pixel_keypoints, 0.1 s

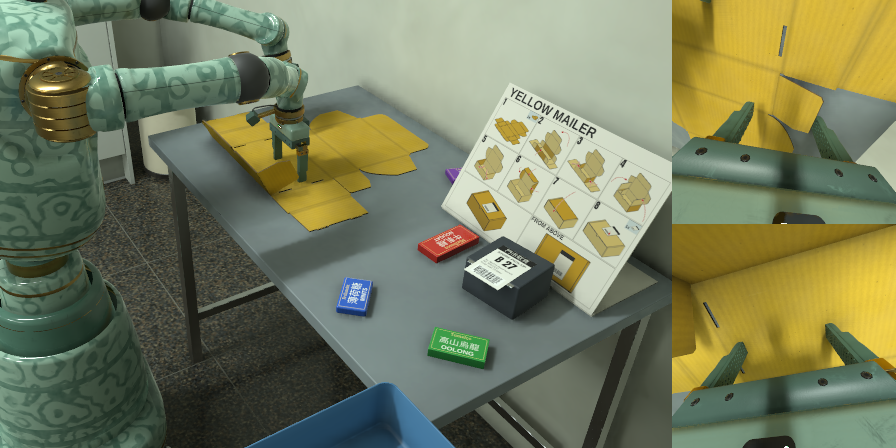R -109 -138 1707, -3 83 56, -51 -50 70, 110. L -115 -291 1870, 22 87 44, -49 -29 82, 81. Base. Camera 864, 3 -83 -56

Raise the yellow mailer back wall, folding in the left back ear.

R452347503466435502439397504 L449262485450323488467336493 B500500500
